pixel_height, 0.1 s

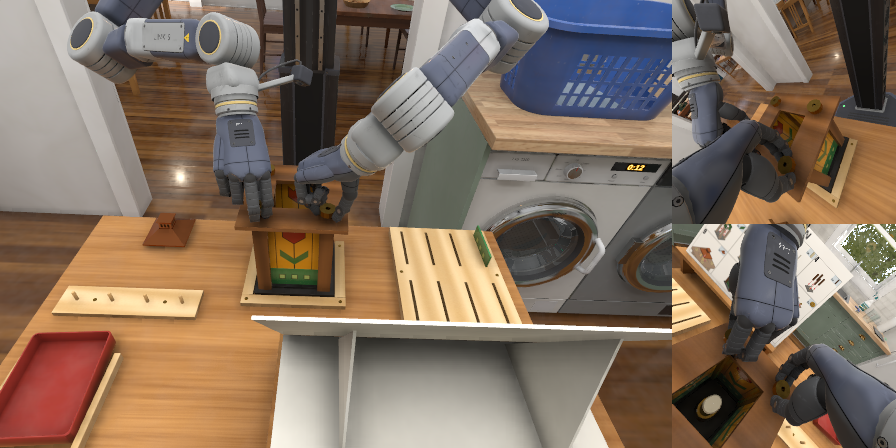R -100 389 471, 0 100 0, 25 0 -97, 19, tips 17 30 124, 24 63 124, 6 64 125, -10 40 63, -21 39 56. L 11 390 470, 1 100 0, 81 -1 -58, 19, tips 14 -30 124, 23 -64 125, 7 -64 125, -10 -40 64, -21 -39 58. Base. Camera 577, 4 67 74, 100 -6 0

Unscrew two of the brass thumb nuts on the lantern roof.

R258205188500451500485t501519493i499491498m500492497r500500497l500500498 L327208188499451501485t504481494i499507498m499510496r500500497l501500498 B500500500
